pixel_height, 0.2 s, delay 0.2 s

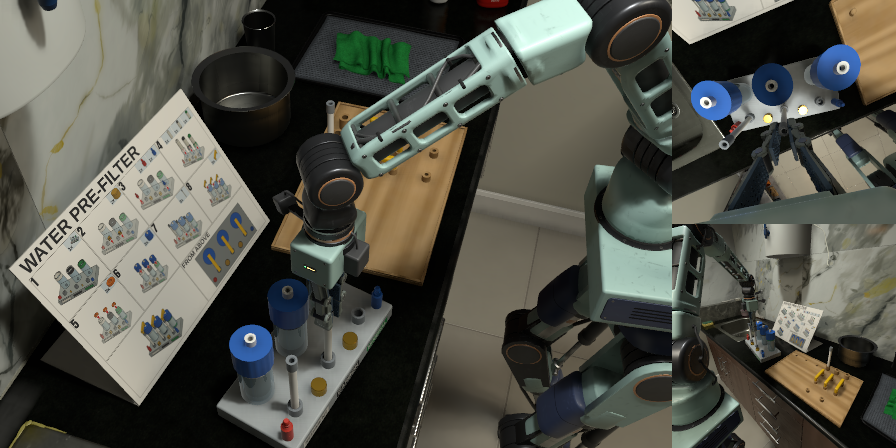R -9 905 625, -1 100 0, 49 0 87, 15. Base. Camera 1082, 0 75 66, 100 0 0

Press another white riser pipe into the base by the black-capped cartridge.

R328310177500500500512
